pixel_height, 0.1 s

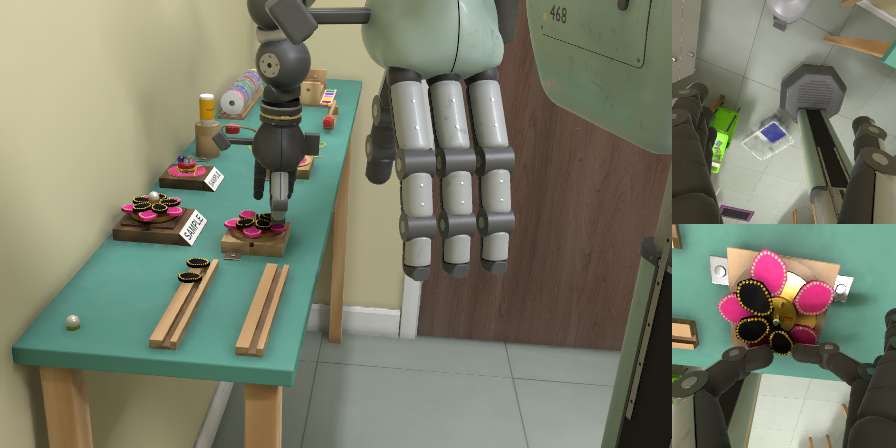R -71 448 1076, -3 100 -1, -13 0 99, 15, tips 0 -18 129, 23 91 138, 0 14 131, -23 93 137. L 57 177 463, 0 100 0, -24 0 97, 126, tips 0 76 145, 23 -74 147, 0 -74 147, -23 -74 147. Base. Camera 488, 2 39 92, 100 -4 0

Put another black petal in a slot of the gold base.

R274215043500500499486t500503499i500500500m500495498r500503497 L412200311500500500500 B500500500
